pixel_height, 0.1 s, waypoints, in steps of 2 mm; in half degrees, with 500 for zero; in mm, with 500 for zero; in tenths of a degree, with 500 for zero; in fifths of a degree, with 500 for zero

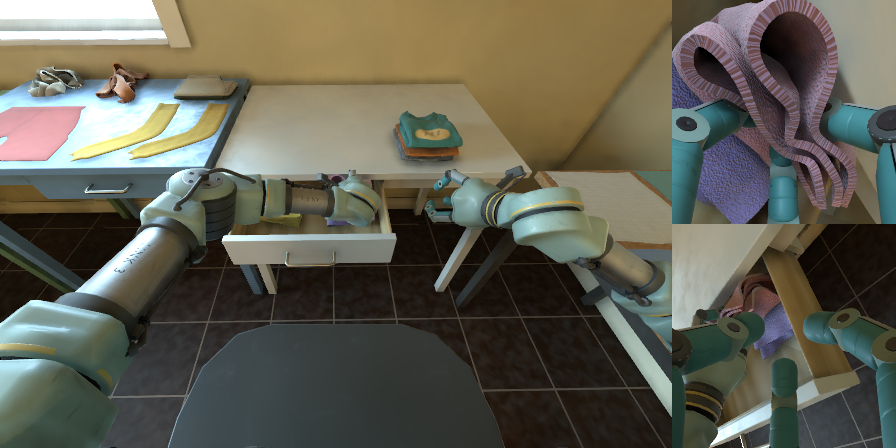R 227 406 429, -24 58 78, 16 82 -55, 28, tips 0 -22 147, 19 11 147, -19 11 147. L 43 519 582, 0 56 83, 0 -83 56, 12, tips 0 16 145, 11 -7 145, -10 -7 144. Base. Head 0 49. Camera 1295, 0 75 66, 100 0 0

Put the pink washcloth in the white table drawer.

R440197444500500500499t500500500i501500500m499500500 L350193385498500500488t500487494i484509490m515509491 B500499500 E499500
